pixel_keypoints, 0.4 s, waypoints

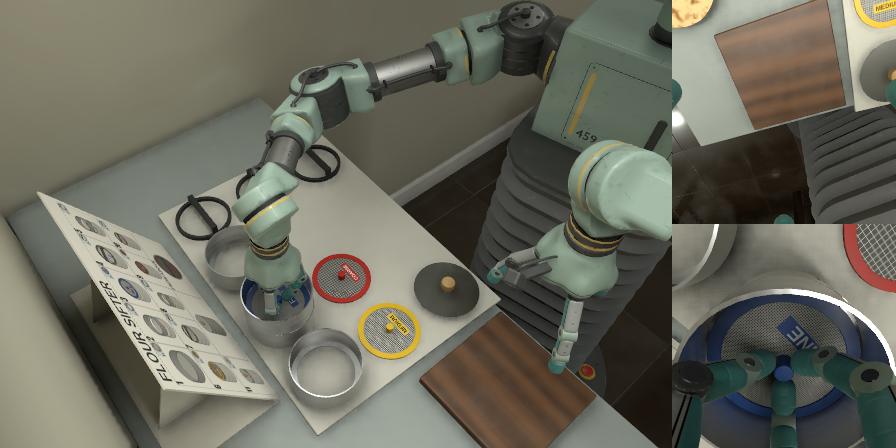R -102 129 1002, 0 64 77, 82 45 -36, 13, tips 0 -15 146, 13 7 146, -12 7 146. L 285 110 761, 0 64 77, -79 -48 39, 142, tips 0 82 147, 71 -41 147, -71 -41 147. Base. Camera 1795, 1 -64 -77

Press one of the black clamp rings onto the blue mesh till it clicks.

R434534478429586484451607478t500491500i508505500m491505500 L742542500658575500771673500 B500501500
